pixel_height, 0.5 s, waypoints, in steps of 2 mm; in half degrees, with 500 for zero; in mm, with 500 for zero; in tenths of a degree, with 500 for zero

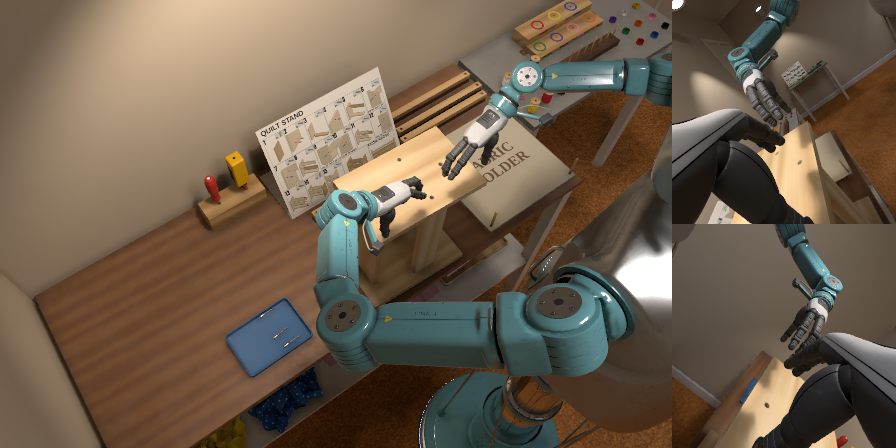R 272 1114 802, -21 94 -27, -77 -33 -55, 96, tips 16 -12 123, 21 105 124, 4 106 125. L 122 1116 685, 29 94 16, -67 32 -67, 96, tips 15 12 123, 21 -104 125, 4 -107 125. Base. Camera 2397, -2 86 51, 100 2 0

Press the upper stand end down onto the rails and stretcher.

R467166642500500500499t499500500i500500501m500500500 L402212641500500500500t500500500i500499499m500501499 B558535465
